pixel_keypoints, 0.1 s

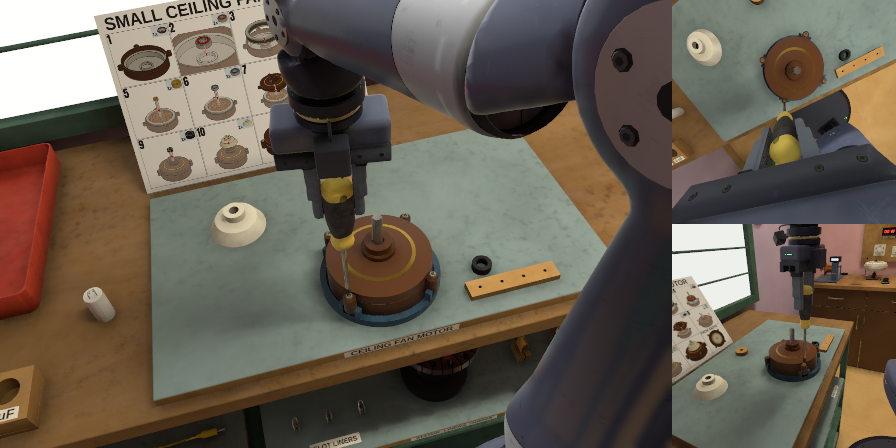R 3 -23 611, 8 67 74, 100 -9 -2, 33. Base. Camera 674, -8 -68 -73

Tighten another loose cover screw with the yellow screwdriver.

R492336504481477499521463509
